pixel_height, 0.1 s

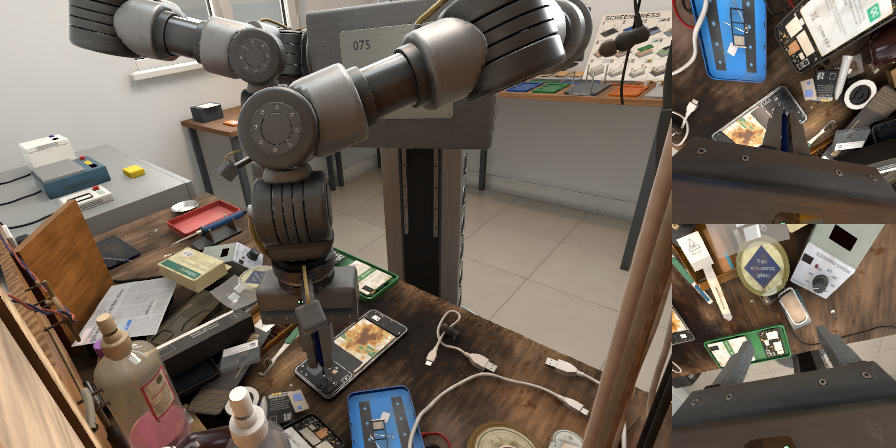R -120 333 637, 0 100 0, -69 0 73, 88. L -63 381 370, 0 100 -1, -100 0 9, 8. Base. Camera 425, -5 47 88, 99 11 0

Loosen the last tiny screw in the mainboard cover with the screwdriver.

R290226092 L320356041501477499492 B500500500
